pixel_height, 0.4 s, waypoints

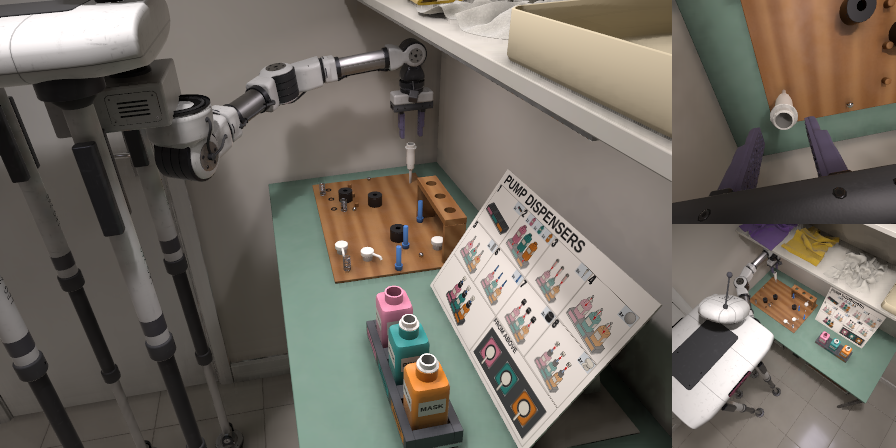R 182 533 1372, 0 100 1, -99 0 -16, 42. Base. Camera 703, -3 52 86, 100 6 0

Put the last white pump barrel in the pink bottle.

R410142139 B500500500
